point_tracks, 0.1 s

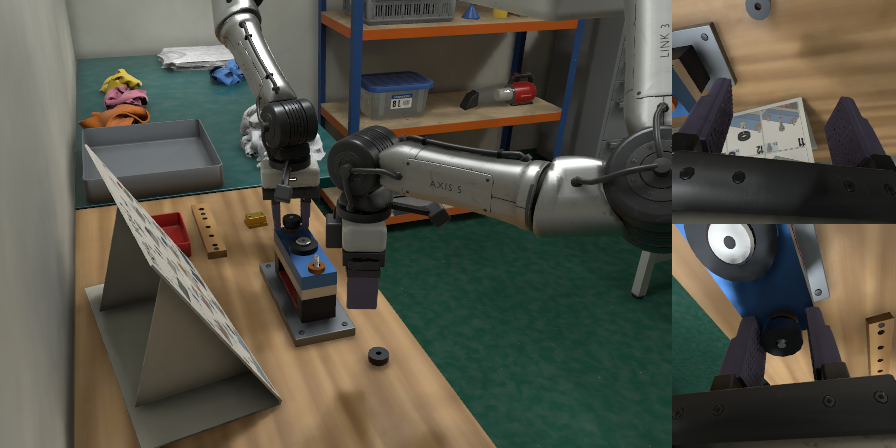R -78 -9 1120, -2 89 46, -99 6 -14, 37. L 33 76 867, -2 89 46, 0 46 -89, 80. Base. Camera 633, 2 -89 -46
0: (288.6, 153.1, 1.064)
1: (306.0, 217.0, 1.124)
2: (273.4, 218.8, 1.116)
10: (363.3, 198.8, 0.812)
11: (361.1, 300.7, 0.822)
12: (358.3, 260.8, 0.911)
base: (0.000, 0.000, 0.000)

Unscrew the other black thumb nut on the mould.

0: (288.7, 153.1, 1.064)
1: (308.9, 217.9, 1.121)
2: (271.0, 218.0, 1.118)
10: (363.4, 198.9, 0.812)
11: (361.3, 300.8, 0.822)
12: (358.5, 260.9, 0.911)
